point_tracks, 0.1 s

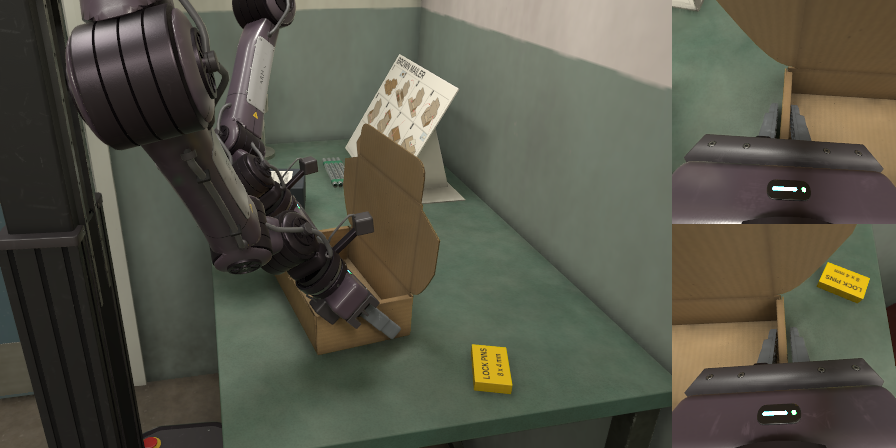R 72 143 872, 67 58 48, 35 33 -88, 17. L -16 47 1083, 61 56 57, 34 46 -82, 17. Base. Camera 532, 1 -90 -43
0: (329.0, 278.6, 0.815)
1: (379.9, 317.3, 0.889)
2: (390.8, 329.6, 0.856)
10: (281.4, 210.8, 1.015)
11: (329.4, 254.5, 1.068)
12: (322.5, 244.2, 1.098)
base: (0.000, 0.000, 0.000)

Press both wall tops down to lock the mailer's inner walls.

0: (327.5, 286.4, 0.819)
1: (380.7, 322.3, 0.891)
2: (391.4, 334.5, 0.859)
10: (278.8, 222.2, 1.024)
11: (329.4, 260.7, 1.079)
12: (322.4, 250.0, 1.108)
